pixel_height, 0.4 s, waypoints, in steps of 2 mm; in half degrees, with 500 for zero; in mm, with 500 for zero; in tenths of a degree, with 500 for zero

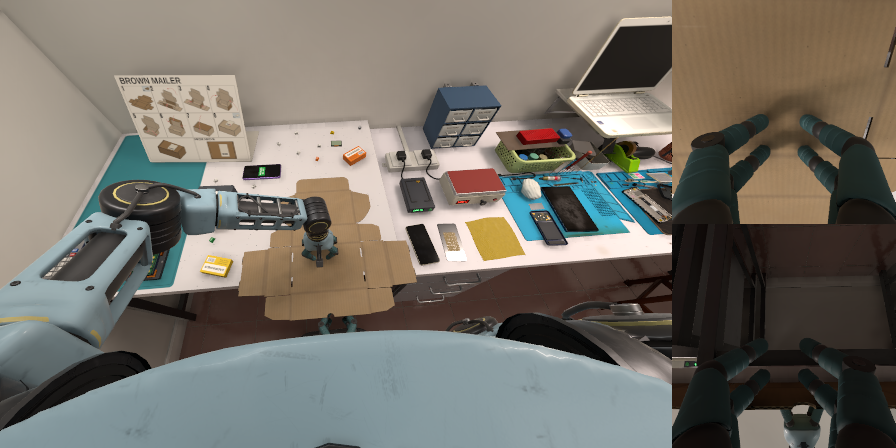R 3 722 90, -7 53 85, -100 0 -8, 30, tips 19 -23 131, 19 23 131, -19 23 131, -19 -23 131. L -49 667 280, 0 100 0, -100 0 -8, 30, tips 19 23 131, 19 -23 131, -19 -23 131, -19 23 131. Base. Camera 1485, 0 87 50, 100 0 0

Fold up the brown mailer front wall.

R336316385500500500499t500500500i500500500m500500500r500500500 L319252406500500500501t499500501i500499500m500499501r500500500
